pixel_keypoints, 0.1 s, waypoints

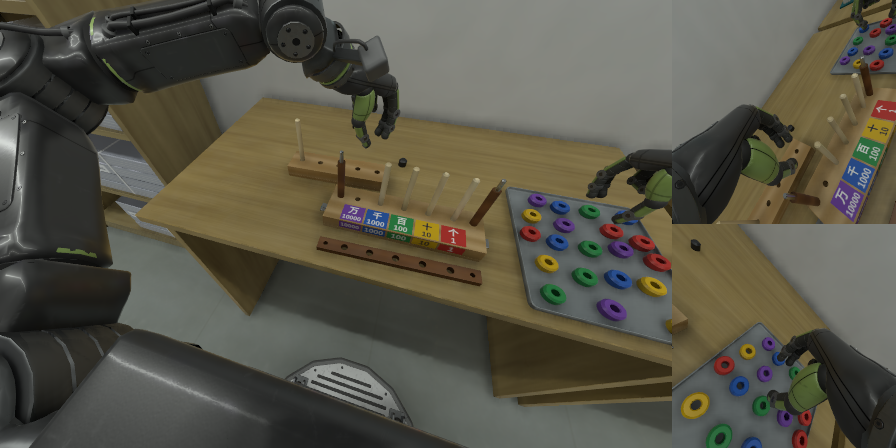R 485 -36 424, 1 61 79, 6 -79 61, 45, tips 15 16 124, 24 75 126, 6 77 125, -10 40 66, -21 39 60. L 69 -159 429, 12 56 82, -77 58 -28, 23, tips 15 -28 124, 24 -66 125, 6 -66 125, -10 -41 63, -21 -39 58. Base. Camera 1224, 0 -62 -78

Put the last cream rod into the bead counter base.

R777410603730504587713469573t500502500i500501500m500499500r500500499l500500500 L498240587497356567516340568t500501500i500500500m500501500r500500502l501500501 B500500500
